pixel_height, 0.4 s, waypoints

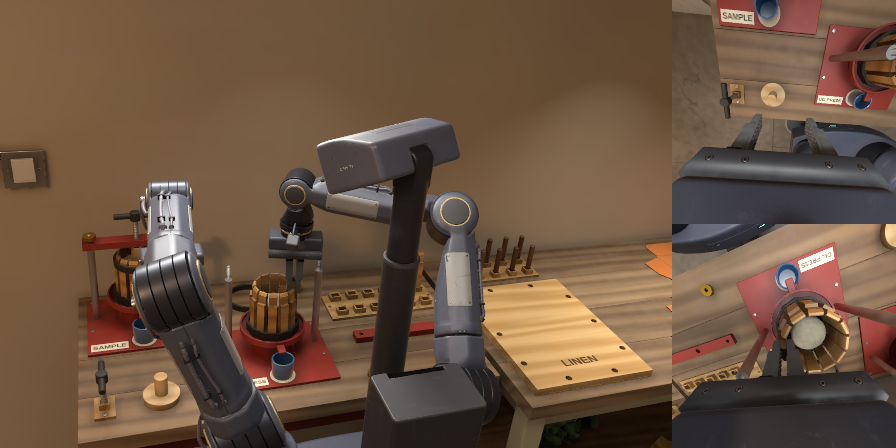R -32 820 1286, 0 100 -4, -100 0 -5, 7. L -252 777 1116, 0 100 0, 96 0 30, 62. Base. Camera 988, 3 46 89, 100 -7 0

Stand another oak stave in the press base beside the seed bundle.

R293289159505500500493 L173305212500500500500 B500500500
